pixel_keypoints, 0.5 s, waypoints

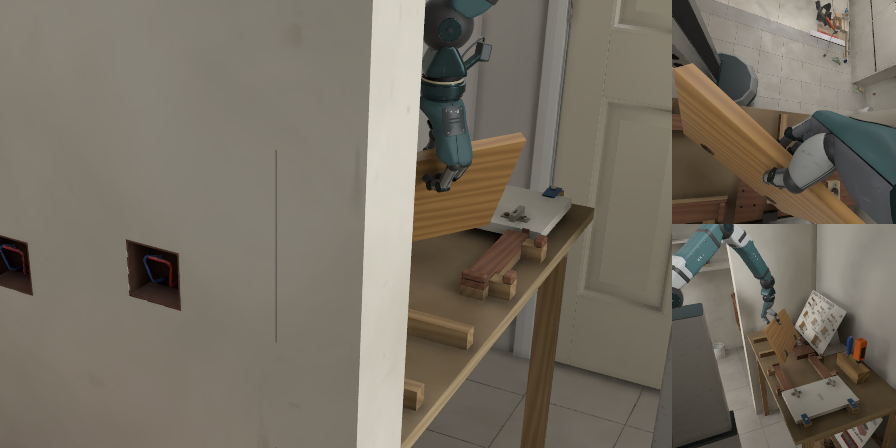R 142 -72 1617, -27 50 82, 33 85 -41, 12, tips 18 23 125, 27 50 124, 5 50 122. Base. Camera 825, 2 -91 -41

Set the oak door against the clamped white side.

R617325539605384540606401542t501526493i492486493m500487492 B500500500
